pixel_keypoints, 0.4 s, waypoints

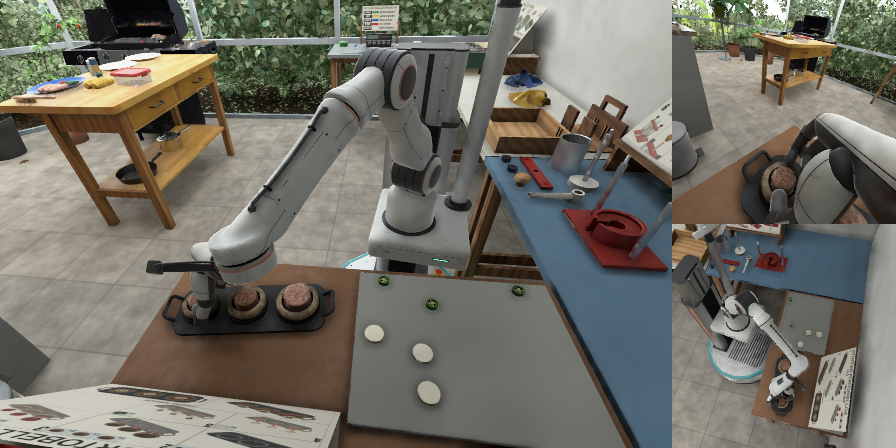R -299 166 676, -37 80 46, -35 -58 73, 27, tips 24 32 155, 24 99 157, 9 62 95, -14 59 85, -31 57 77. Camera 580, -3 -78 -63

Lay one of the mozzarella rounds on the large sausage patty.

R374534463363612467362590461t500501500i500500500m500500509r500497507l500500505
